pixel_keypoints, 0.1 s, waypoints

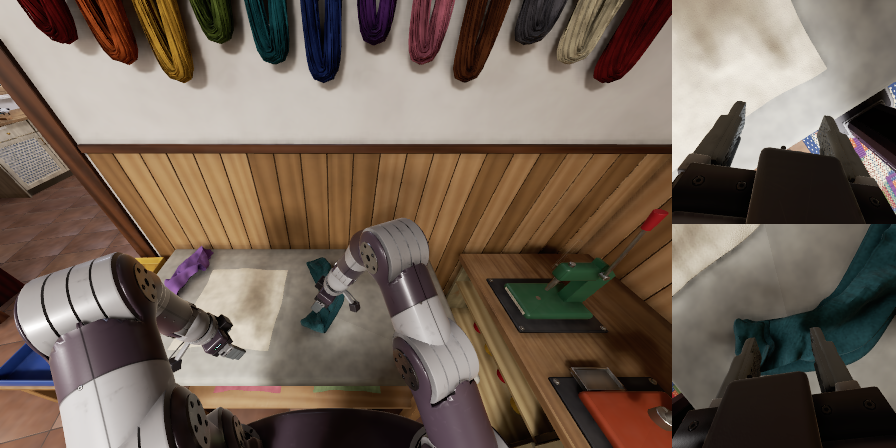R -53 264 769, -37 61 70, 47 -54 70, 56. L -303 344 652, 17 63 76, 71 45 -54, 80. Base. Camera 1628, 0 -77 -63

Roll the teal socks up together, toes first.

R491603478475635491485610480 L371657501404694500388656500 B501500500
